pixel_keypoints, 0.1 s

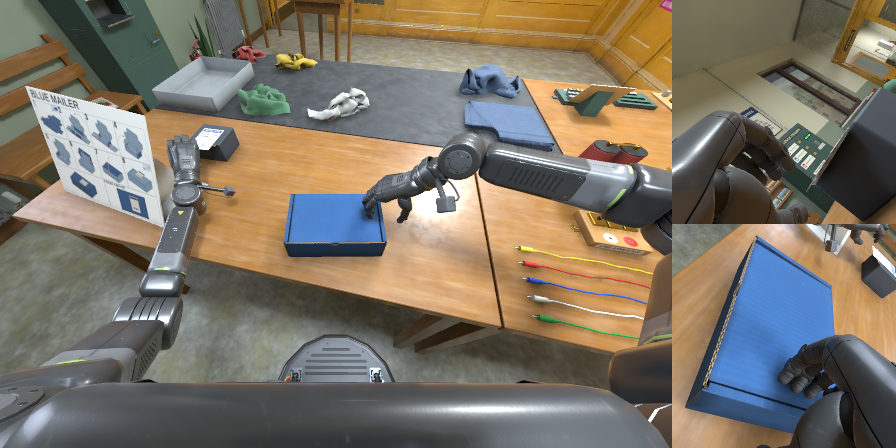R 126 -20 573, 2 58 82, -97 -20 16, 58, tips 15 10 124, 21 83 125, 4 83 125, -12 84 122, -27 86 109. L -464 -228 720, -51 -35 78, -11 93 35, 30, tips 15 -24 124, 21 -69 125, 4 -69 125, -12 -70 122, -28 -72 109. Base. Head 0 53. Camera 549, 0 -57 -82

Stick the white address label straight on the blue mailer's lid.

R556439507565494504532485507t500500500i500500500m500501501r500500500l500500500 L357403509358407508356384508t500500500i499501500r499500500l500500500 E501499
